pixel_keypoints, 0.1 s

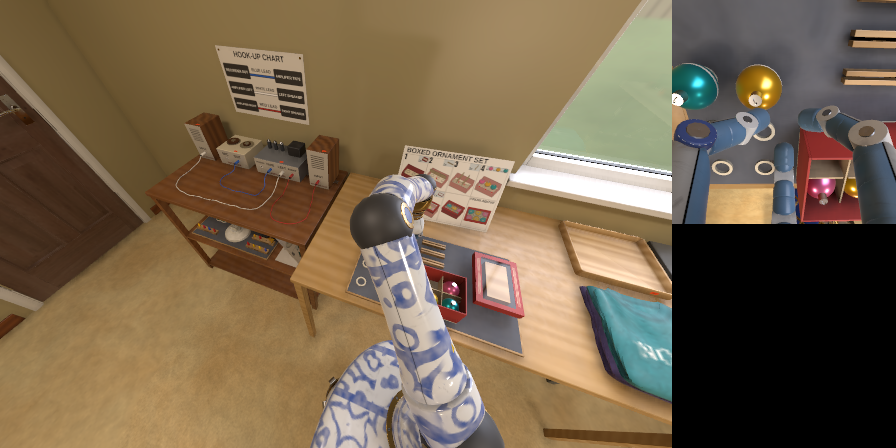R 241 67 800, 3 66 75, 65 56 -52, 28, tips 0 -22 147, 19 11 146, -19 11 147. Base. Camera 760, 0 -66 -75

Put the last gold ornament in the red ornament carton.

R566487518554512519566527512t500500500i500500500m501500500 B500500500
